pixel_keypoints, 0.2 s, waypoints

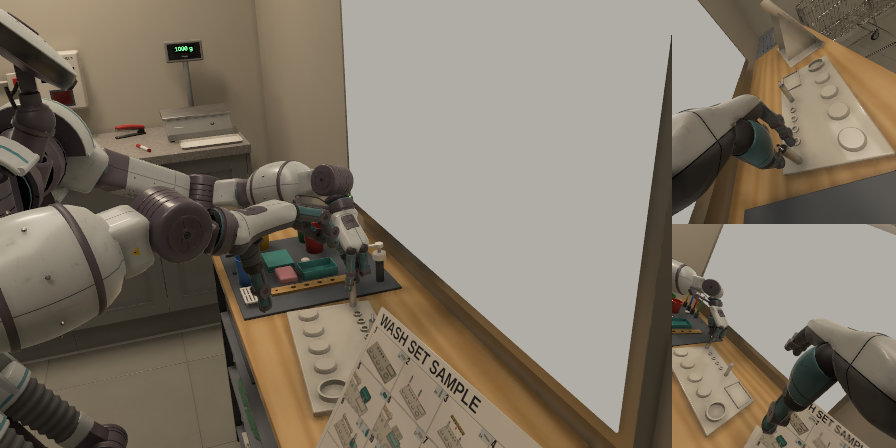R -65 69 978, 39 69 61, 63 -68 37, 119, tips 21 -14 152, 30 130 154, 6 130 155. L 40 137 1520, 7 94 34, -45 -27 85, 0, tips 6 -47 153, 39 -72 155, 9 -55 87. Base. Camera 762, -5 -93 -36

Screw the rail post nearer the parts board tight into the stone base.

R423484500t500500500i500500500m500500500 L512514500512579502518585498t512509500i488492500m500500499
